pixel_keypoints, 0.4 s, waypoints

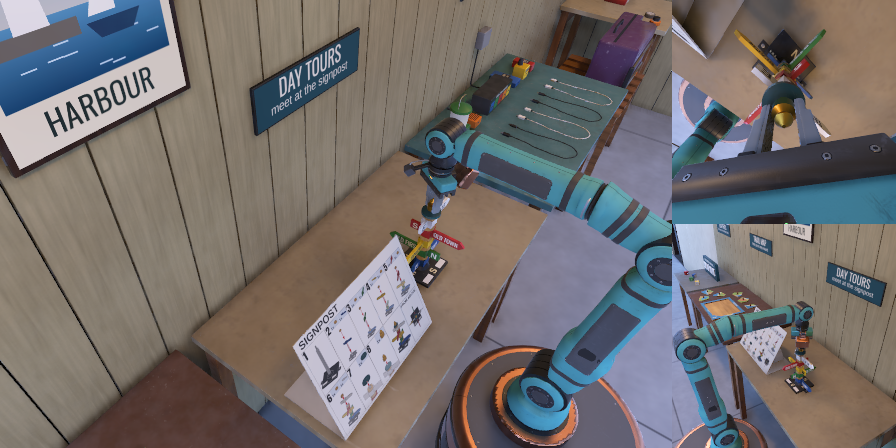R 271 -53 1413, -2 72 70, -36 -66 66, 26. Base. Camera 1203, 2 -72 -70

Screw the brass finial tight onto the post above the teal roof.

R601421500594474506595467494 B500500500
